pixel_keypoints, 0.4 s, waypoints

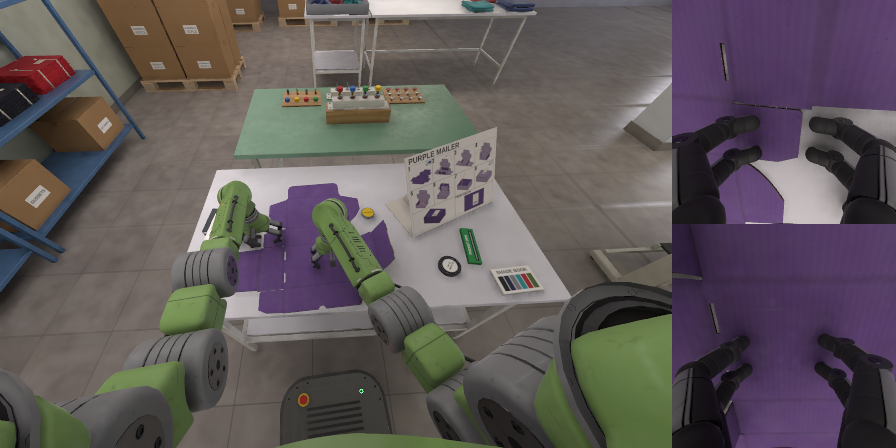R -17 125 849, 0 60 80, -99 10 -8, 75, tips 18 -46 147, 18 46 146, -18 45 146, -18 -47 146. L -254 62 914, 17 57 80, -98 21 6, 48, tips 19 32 130, 18 -32 131, -18 -31 130, -18 32 130. Base. Head -7 53. Camera 770, 0 -60 -80

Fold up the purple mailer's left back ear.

R494528513509553511480558511t500500500i500502502m500504501r500502501 L422496505426526504446519503t500500500i500500500m500500500r500501500 B500500500
